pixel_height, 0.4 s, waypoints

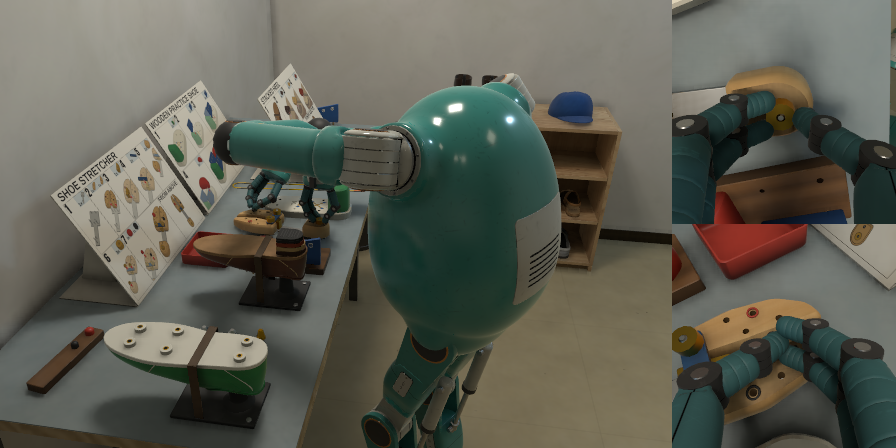R -226 782 1542, -53 60 -60, -75 0 66, 0, tips 0 -5 144, 12 3 146, -12 3 145. L -45 776 1463, 0 100 1, 88 0 -47, 12, tips 0 15 145, 12 -14 147, -12 -15 146. Base. Camera 834, 0 48 88, 100 0 0

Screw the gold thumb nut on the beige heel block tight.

R254205049500500499500t500500499i500499500m500500500 L319216058500596500488t500490496i500508497m500506498 B500500500
